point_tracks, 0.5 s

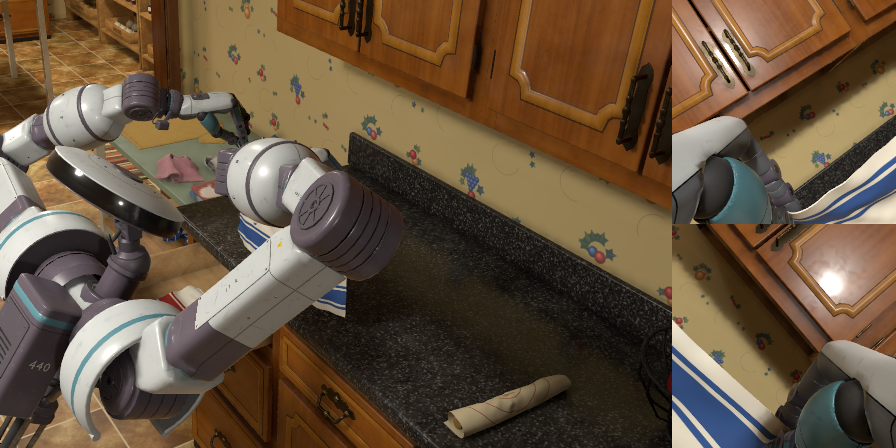R -2 -52 1599, 56 61 56, 55 -78 29, 0, tips 20 49 154, 30 63 155, 6 60 154. L -224 -200 1859, 48 64 60, -78 62 -4, 0, tips 17 -52 153, 31 -61 154, 5 -62 155. Base. Camera 1957, 6 -88 -47
0: (299.4, 159.2, 1.532)
1: (331.5, 201.4, 1.596)
2: (336.9, 193.8, 1.602)
3: (0.020, 0.049, 0.154)
4: (0.030, 0.063, 0.155)
5: (0.006, 0.060, 0.154)
10: (210.9, 101.3, 1.787)
11: (236.6, 141.1, 1.859)
12: (243.3, 135.9, 1.860)
13: (0.017, -0.052, 0.153)
14: (0.031, -0.061, 0.154)
15: (0.005, -0.062, 0.155)
base: (0.000, 0.000, 0.000)

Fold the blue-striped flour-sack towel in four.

0: (300.3, 163.5, 1.538)
1: (331.9, 205.8, 1.602)
2: (337.3, 198.2, 1.608)
3: (0.025, 0.085, 0.138)
4: (0.028, 0.038, 0.143)
5: (0.007, 0.051, 0.149)
10: (212.1, 105.2, 1.793)
11: (237.3, 145.0, 1.865)
12: (244.0, 139.9, 1.866)
13: (0.026, -0.083, 0.138)
14: (0.028, -0.039, 0.144)
15: (0.007, -0.050, 0.148)
